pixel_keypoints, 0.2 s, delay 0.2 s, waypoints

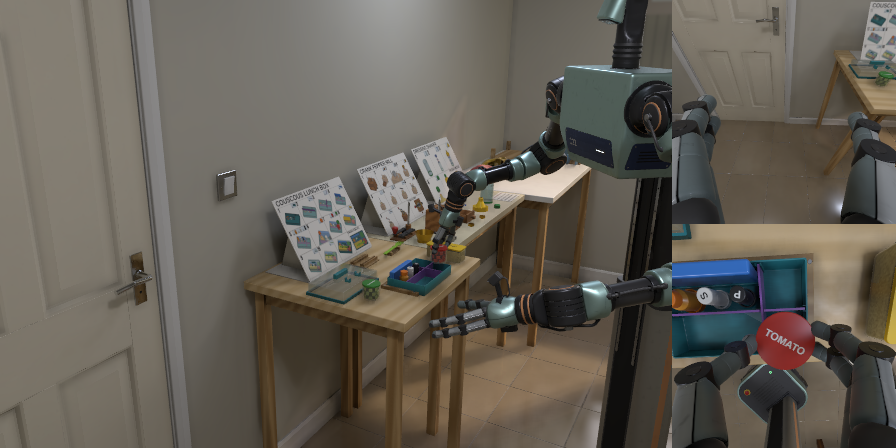R 349 78 2088, -22 87 44, 54 -26 80, 50, tips 0 -34 145, 12 33 147, -12 33 146. L 244 194 1302, -81 17 56, 52 -22 82, 126, tips 0 75 145, 12 -74 147, -12 -74 147. Base. Camera 1661, -1 -95 -30

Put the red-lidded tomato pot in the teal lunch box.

R610501505597551508605543502t500517496i500486497m500488497 L668629499626619499600655499 B500500500
